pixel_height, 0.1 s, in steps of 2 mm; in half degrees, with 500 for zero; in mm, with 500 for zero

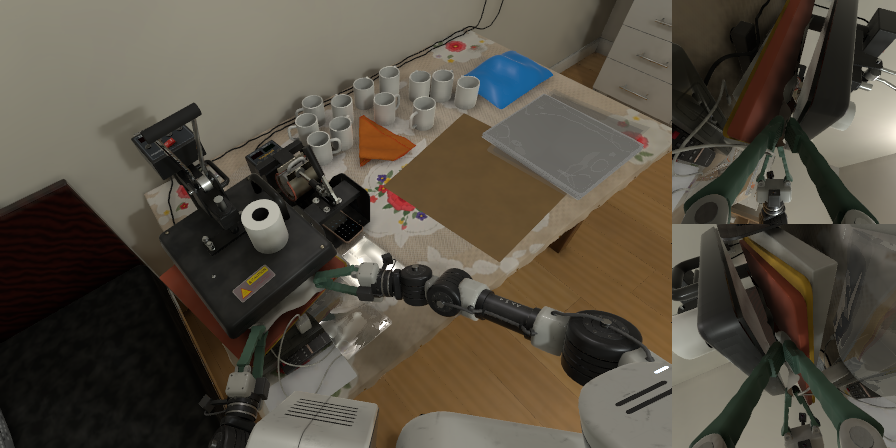R -135 885 479, -94 25 24, 20 95 -22, 0. L -274 876 343, 4 16 99, -10 -98 17, 1. Camera 1779, -9 80 59, 99 11 0

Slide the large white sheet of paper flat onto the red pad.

R318279446500500501500 L258332452502500501512
